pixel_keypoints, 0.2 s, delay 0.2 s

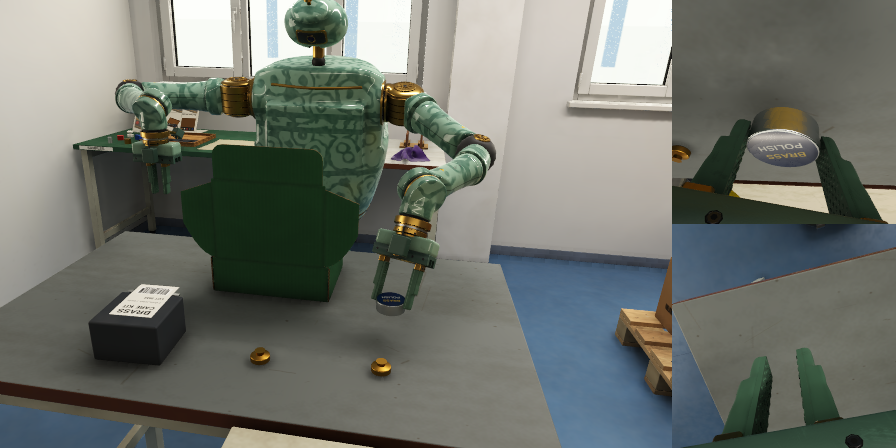R -457 -92 1290, -2 94 34, 98 8 -16, 22. L 104 138 916, -28 96 -9, 84 20 -50, 54. Base. Camera 1296, 2 -94 -34

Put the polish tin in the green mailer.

R321378500318445500333447500 L567469573567560582538549575 B500500500
